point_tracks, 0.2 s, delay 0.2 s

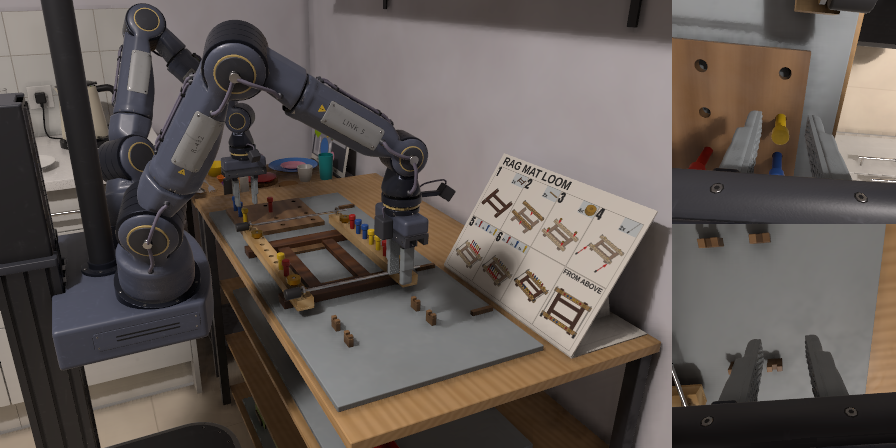R 115 88 1078, 2 93 38, 41 34 -85, 35. L -242 -64 1600, 1 93 37, -92 16 -37, 36. Base. Camera 645, -1 -93 -38
0: (400.1, 209.6, 1.033)
1: (391.1, 265.2, 1.101)
2: (406.1, 277.5, 1.055)
10: (242.1, 156.2, 1.556)
11: (235.2, 200.8, 1.590)
12: (255.3, 197.8, 1.610)
base: (0.000, 0.000, 0.000)

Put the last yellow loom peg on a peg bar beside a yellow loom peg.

0: (400.0, 209.5, 1.033)
1: (391.1, 265.2, 1.102)
2: (406.0, 277.4, 1.055)
10: (239.8, 153.9, 1.581)
11: (233.0, 197.8, 1.616)
12: (252.8, 194.9, 1.636)
